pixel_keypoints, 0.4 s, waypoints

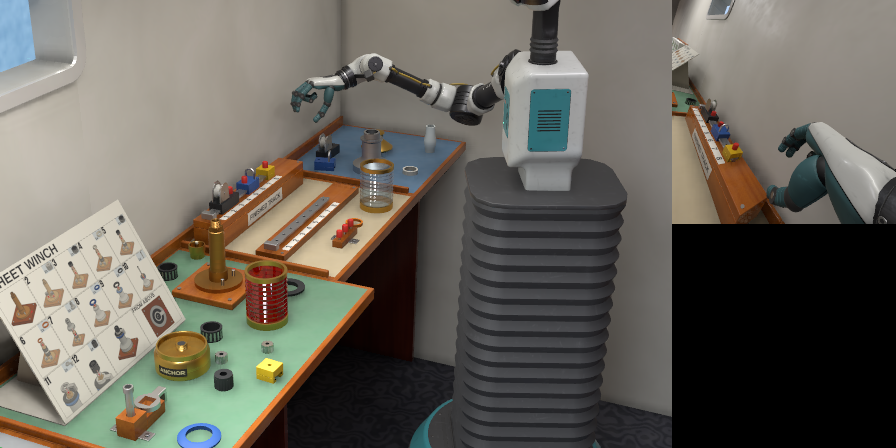R -83 -317 2844, -45 89 4, -83 -40 -39, 50, tips 15 14 125, 24 79 126, 6 79 125, -10 40 66, -22 39 59. Base. Camera 1113, 0 -91 -42

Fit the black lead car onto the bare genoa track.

R489280513494344519468337527t500501500i500500500m500500500r500500501l500500500 B500500500
